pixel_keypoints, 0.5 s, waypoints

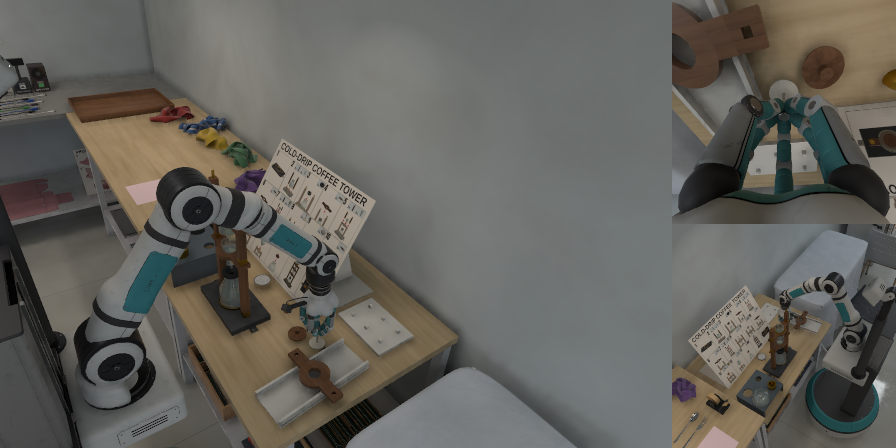R -51 300 1290, -6 84 54, 44 -47 77, 8, tips 0 -13 147, 13 -4 147, 7 9 147, -7 9 148, -12 -4 147. Base. Camera 1012, 6 -84 -54

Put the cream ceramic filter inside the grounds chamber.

R483600492480651495483645490t500510495i490503494m492490493r508489493l512504493 B500500500
